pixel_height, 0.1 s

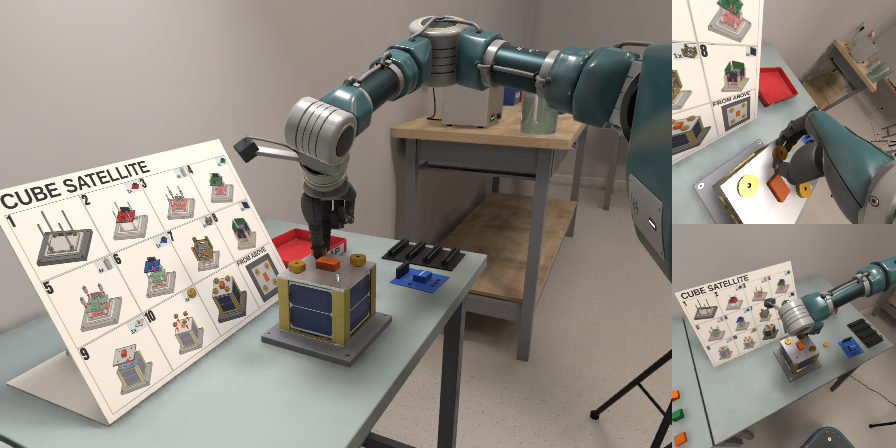R -29 296 789, 0 100 -1, 6 1 100, 17, tips 15 32 124, 24 64 125, 6 63 125, -10 40 63, -21 39 56. Base. Camera 420, 0 31 95, 100 1 0

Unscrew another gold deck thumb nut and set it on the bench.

R318247123500480500485t501509498i499494498m500494499r500500498l500501498 B500500500
